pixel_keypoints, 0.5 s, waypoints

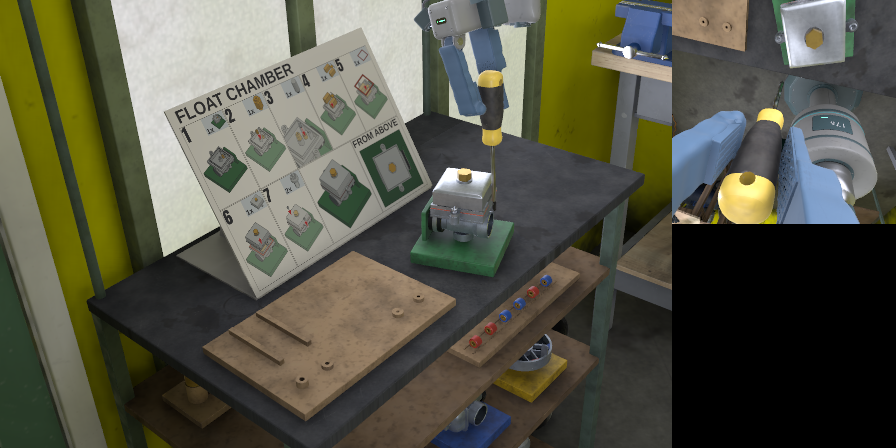R 214 -166 1163, 27 94 22, 76 -35 55, 32. Base. Camera 745, -7 -85 -52

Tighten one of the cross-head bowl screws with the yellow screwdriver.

R592173495612304514618297502 B500500500
